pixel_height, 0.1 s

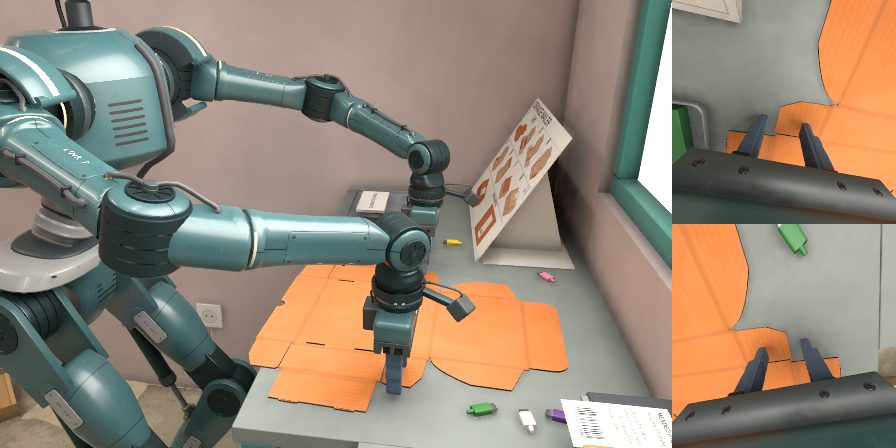R 79 498 680, 2 100 9, -24 9 -97, 46. L 162 495 1022, -2 100 -8, -23 -8 -97, 45. Base. Camera 519, 0 37 93, 100 1 0

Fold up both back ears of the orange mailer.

R396379008500500500500 L421268011500500500500 B500500500
